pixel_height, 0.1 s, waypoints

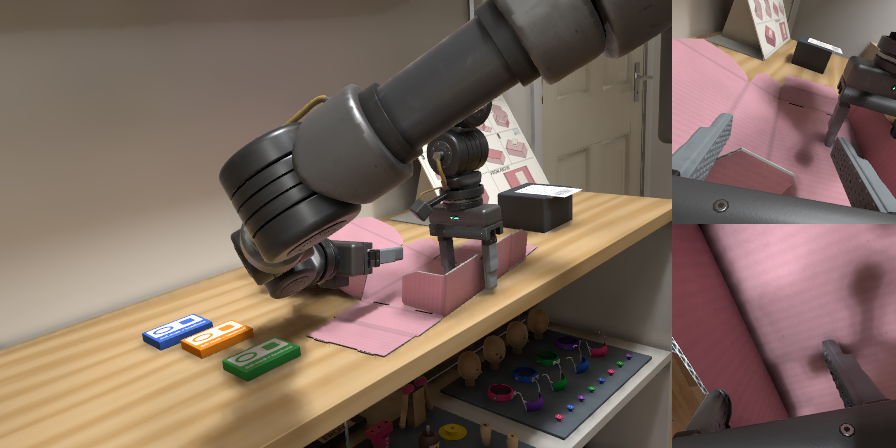R 185 367 985, 4 100 -5, -69 7 72, 68. L 27 307 984, 60 22 77, 80 -5 -60, 89. Base. Camera 384, -2 25 97, 100 9 0

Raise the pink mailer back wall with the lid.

R470280012499500499501 L389253082504501490499 B500500500
